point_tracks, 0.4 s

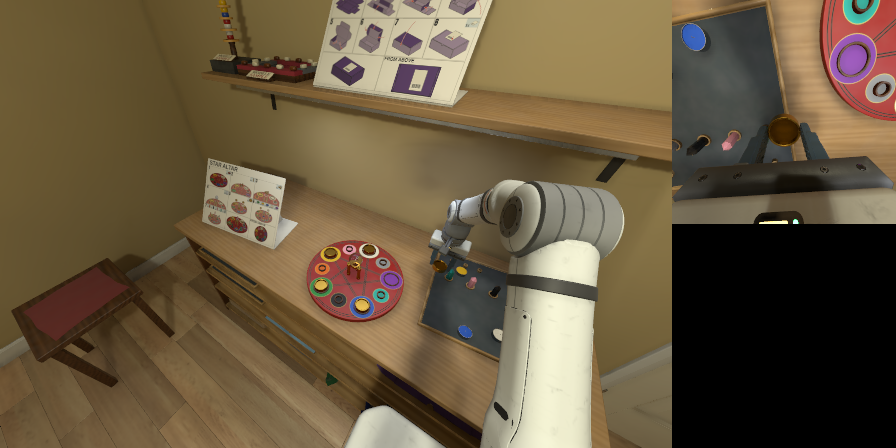R 359 138 818, 1 75 66, -84 -36 41, 46. Base. Camera 743, 0 -76 -65
0: (450.7, 238.4, 0.738)
1: (449.6, 267.3, 0.804)
2: (430.2, 259.1, 0.831)
base: (0.000, 0.000, 0.000)

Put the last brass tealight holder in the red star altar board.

0: (415.5, 242.5, 0.747)
1: (415.7, 270.1, 0.815)
2: (400.2, 263.1, 0.838)
